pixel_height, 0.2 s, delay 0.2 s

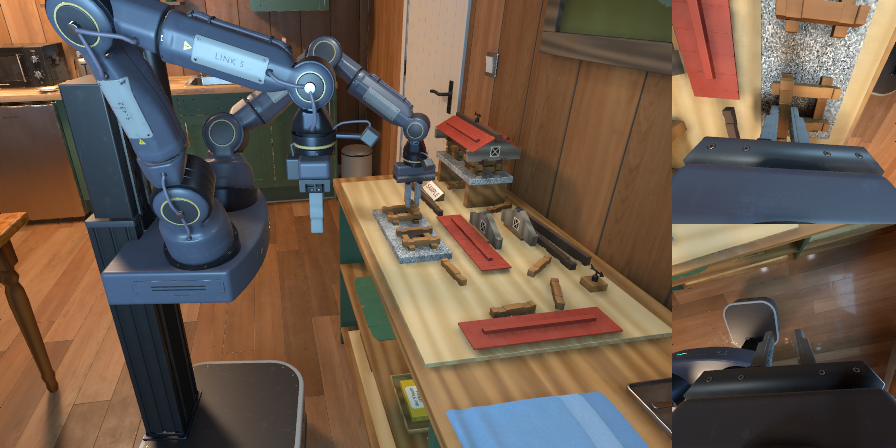R -36 327 678, 0 100 0, 2 0 -100, 29. L 217 531 1212, 0 100 0, -99 0 -16, 15. Base. Camera 610, -1 44 90, 100 1 0

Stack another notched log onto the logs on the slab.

R316219283500500500500 L411205067500500500485
